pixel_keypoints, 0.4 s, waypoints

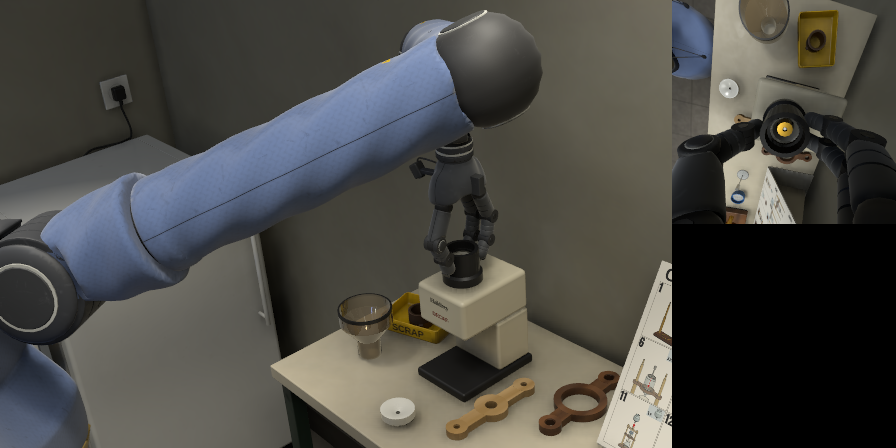R 207 50 1568, 11 89 45, 67 -40 62, 50, tips 0 -37 177, 15 35 178, -15 35 178. Camera 1008, -12 -89 -45

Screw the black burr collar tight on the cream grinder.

R619447500616561495630527506t500495500i500505500m500505500
